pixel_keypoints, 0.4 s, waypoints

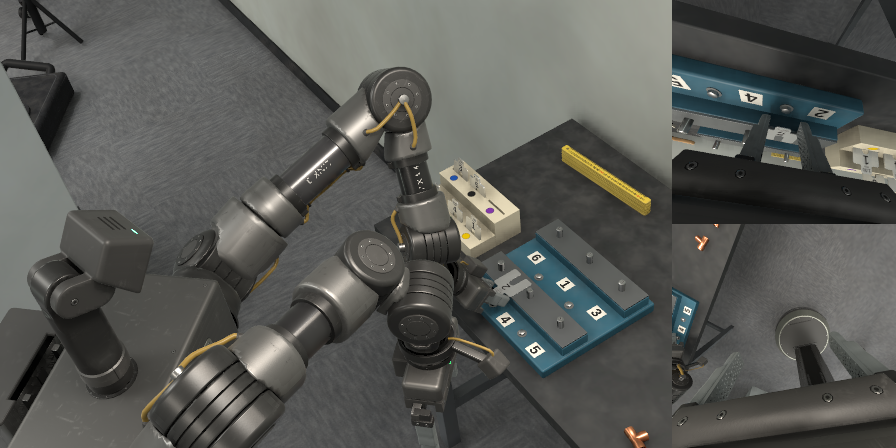R 134 234 1189, 18 70 69, -27 71 -65, 110. L 287 125 1682, 69 24 68, -48 -55 68, 36. Camera 1349, -18 -70 -69

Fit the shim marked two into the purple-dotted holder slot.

R592685500 L616581500653595493659605507
